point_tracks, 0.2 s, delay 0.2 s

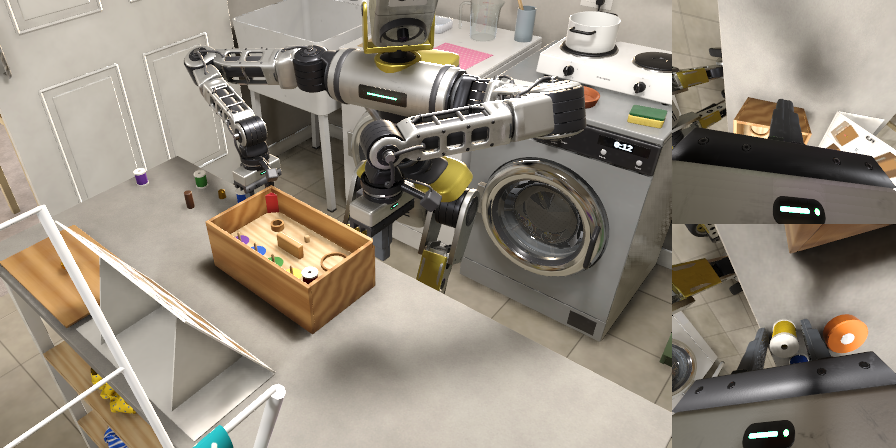R -185 -46 1484, 5 80 60, -69 46 -56, 46. L 80 48 1022, 4 80 59, -69 45 -56, 0. Base. Camera 852, -5 -80 -59
0: (255.1, 163.5, 1.412)
1: (271.2, 198.9, 1.503)
2: (251.1, 210.6, 1.466)
10: (381.7, 192.5, 0.951)
11: (377.7, 253.3, 1.017)
12: (385.2, 247.8, 1.028)
base: (0.000, 0.000, 0.000)

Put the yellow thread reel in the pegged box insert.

0: (255.0, 163.4, 1.412)
1: (269.5, 199.8, 1.499)
2: (252.9, 209.5, 1.469)
10: (381.7, 192.5, 0.951)
11: (377.7, 253.4, 1.017)
12: (385.2, 247.8, 1.028)
